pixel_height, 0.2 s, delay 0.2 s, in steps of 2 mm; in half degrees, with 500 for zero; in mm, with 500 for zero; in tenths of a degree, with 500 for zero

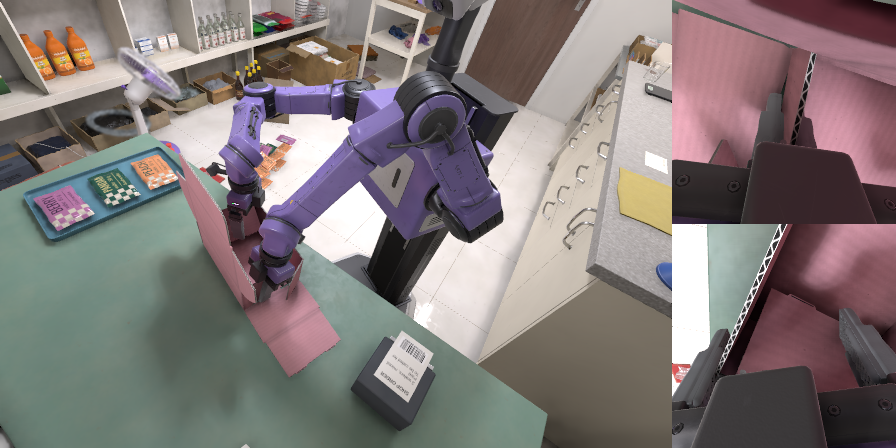R -149 649 561, -1 100 0, -24 -1 -97, 94. L -81 684 369, -19 96 -19, -71 0 70, 7. Base. Camera 1502, 10 74 66, 99 -14 0

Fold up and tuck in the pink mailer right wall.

R246226411505512495500 L262294405500500500493 B500500500
